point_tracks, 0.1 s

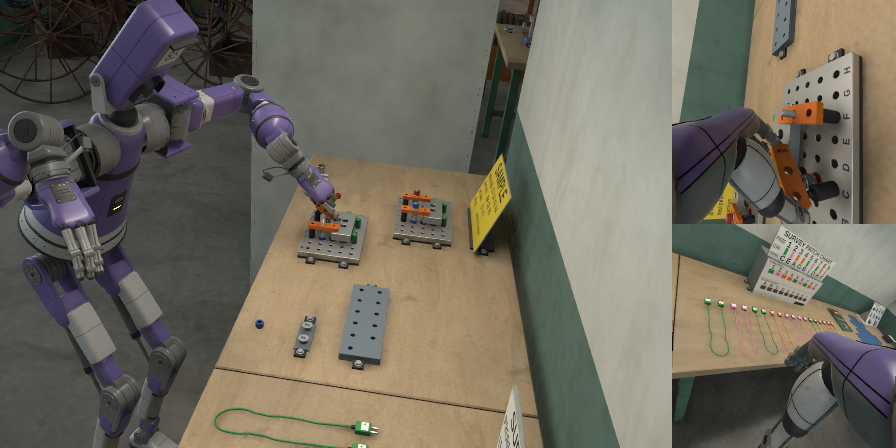R -446 54 1158, -7 87 48, 64 41 -65, 96, tips 15 -12 123, 21 106 124, 4 106 125, -13 107 122. L -28 -42 1890, 30 53 79, -67 -48 57, 54, tips 16 0 125, 15 -95 126, 6 -44 67, -10 -41 58. Base. Camera 954, 7 -87 -48
0: (73.0, 192.4, 1.099)
1: (69.3, 239.4, 1.195)
2: (94.7, 268.5, 1.120)
3: (0.015, -0.012, 0.123)
4: (0.021, 0.106, 0.124)
5: (0.004, 0.106, 0.125)
6: (-0.013, 0.107, 0.122)
10: (311.6, 184.1, 1.795)
11: (316.9, 202.2, 1.911)
12: (333.9, 214.3, 1.868)
13: (0.016, 0.000, 0.125)
14: (0.015, -0.095, 0.126)
15: (0.006, -0.044, 0.067)
16: (-0.010, -0.041, 0.058)
base: (0.000, 0.000, 0.000)

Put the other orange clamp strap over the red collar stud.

0: (72.8, 192.4, 1.099)
1: (69.2, 239.3, 1.195)
2: (94.5, 268.5, 1.120)
10: (312.8, 178.3, 1.790)
11: (318.2, 200.0, 1.900)
12: (332.3, 209.1, 1.866)
13: (0.016, -0.024, 0.125)
14: (0.016, -0.072, 0.128)
15: (0.006, -0.044, 0.064)
16: (-0.010, -0.041, 0.057)
